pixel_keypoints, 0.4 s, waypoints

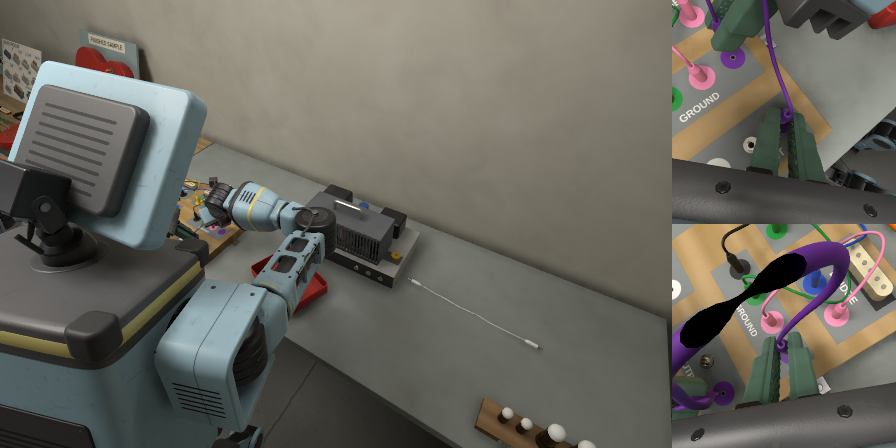R -384 -10 1135, -35 27 90, 80 -42 44, 9. L -444 43 1085, 58 52 63, 15 69 -71, 9. Base. Camera 864, -1 -72 -70

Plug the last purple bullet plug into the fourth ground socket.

R386482507381500508386496504 L325492502358526506359519500
